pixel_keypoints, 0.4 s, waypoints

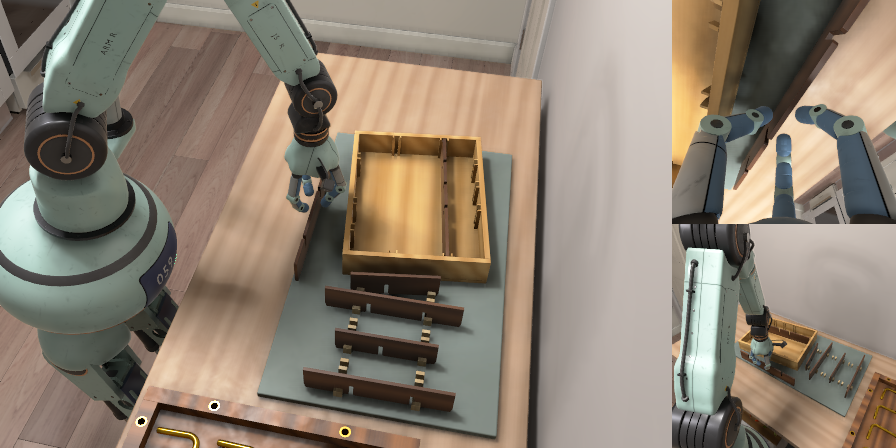R -43 -47 1354, -1 68 73, -98 -15 13, 29, tips 0 -22 147, 19 11 147, -20 11 147. Base. Camera 1024, 0 -68 -73

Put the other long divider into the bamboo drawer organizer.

R475399510485472510467469509t500508500i492495500m506497500 B500500500
